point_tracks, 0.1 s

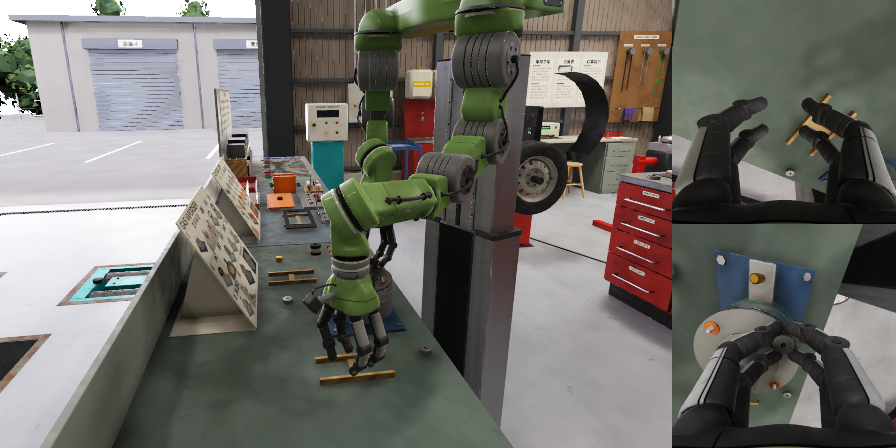R 95 89 1128, 1 96 27, 94 -10 33, 0, tips 19 -8 146, 18 8 147, -18 12 147, -18 -10 147. L 25 219 753, 2 96 28, -65 -20 74, 37, tips 19 27 146, 18 -26 147, -18 -26 147, -18 27 146. Base. Camera 519, -1 -96 -28
0: (373.9, 212.2, 1.096)
1: (369.4, 259.4, 1.124)
2: (376.7, 258.4, 1.131)
3: (0.019, -0.008, 0.146)
4: (0.018, 0.008, 0.147)
5: (-0.018, 0.012, 0.147)
6: (-0.018, -0.010, 0.147)
10: (349.8, 288.6, 0.719)
11: (339.1, 348.0, 0.774)
12: (362.1, 362.4, 0.732)
13: (0.019, 0.027, 0.146)
14: (0.018, -0.026, 0.147)
15: (-0.018, -0.026, 0.147)
16: (-0.018, 0.027, 0.146)
base: (0.000, 0.000, 0.000)

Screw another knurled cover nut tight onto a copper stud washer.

0: (373.9, 212.6, 1.093)
1: (369.5, 259.7, 1.123)
2: (376.9, 258.8, 1.129)
3: (0.019, -0.007, 0.146)
4: (0.018, 0.006, 0.146)
5: (-0.018, 0.009, 0.146)
6: (-0.018, -0.008, 0.146)
10: (349.8, 289.0, 0.719)
11: (338.9, 348.3, 0.773)
12: (362.2, 362.9, 0.731)
14: (0.018, -0.027, 0.146)
15: (-0.018, -0.027, 0.146)
